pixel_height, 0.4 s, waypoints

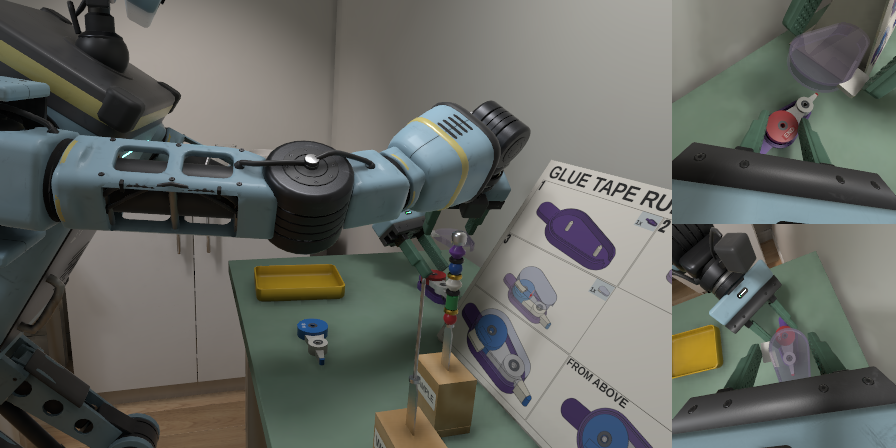R 203 238 852, -9 81 58, 99 0 15, 65. L 190 326 890, 54 65 -54, -71 0 -71, 41. Camera 367, 1 27 96, 100 -5 0

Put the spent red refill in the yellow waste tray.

R449226129500500500490 L411252066500515500490
